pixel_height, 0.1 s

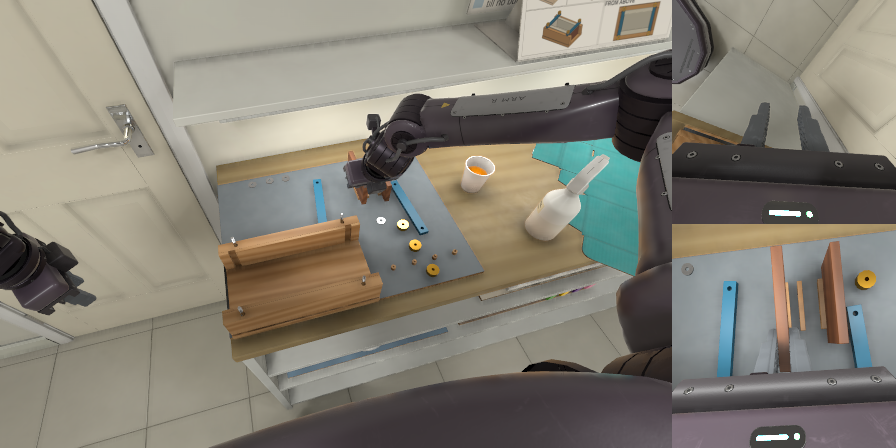R 62 567 533, -16 86 48, 96 3 26, 11. L -428 510 232, -5 98 17, -72 -15 68, 32. Base. Head -16 54. Camera 659, 0 81 59, 100 0 0

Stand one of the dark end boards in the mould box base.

R359181123500500505489 L078290150 B500500500
